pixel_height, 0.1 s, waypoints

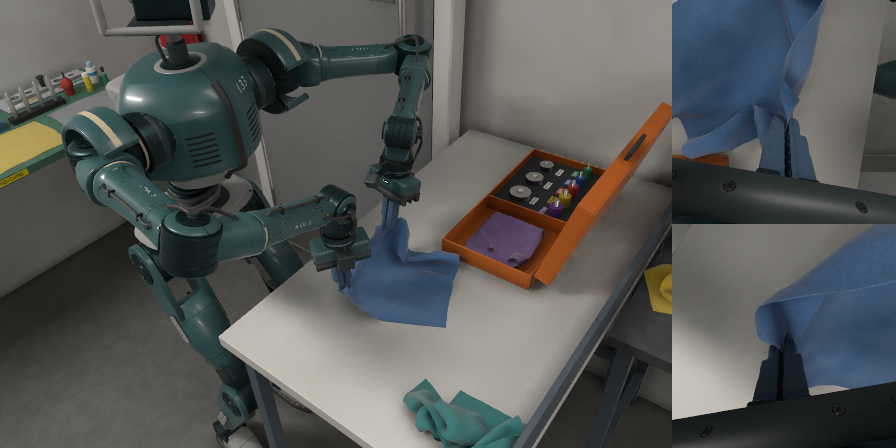R -58 827 850, -1 100 6, 96 -1 29, 2. L 44 776 972, -15 98 -12, -62 0 78, 3. Base. Camera 879, -6 62 78, 100 9 0

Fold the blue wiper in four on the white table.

R344273083505514501498 L392215126497498504502 B500500500
